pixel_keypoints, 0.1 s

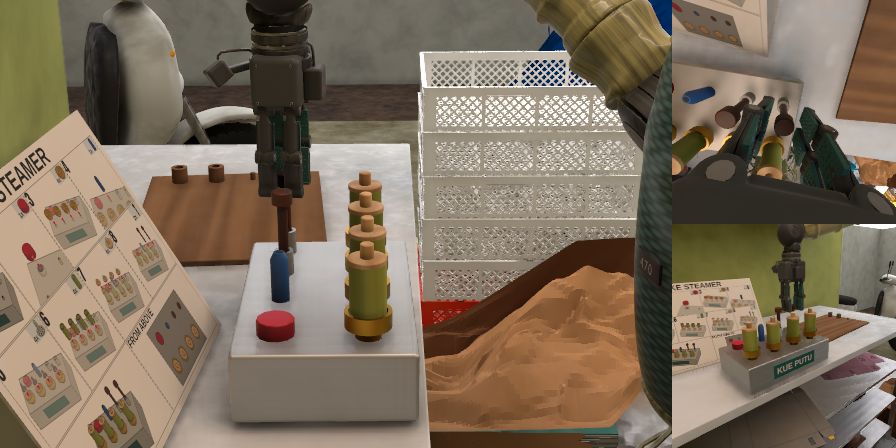R -60 -57 1306, 2 93 36, 15 -35 92, 37. Camera 581, -2 -94 -35

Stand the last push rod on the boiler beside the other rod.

R444272499444434499453412499
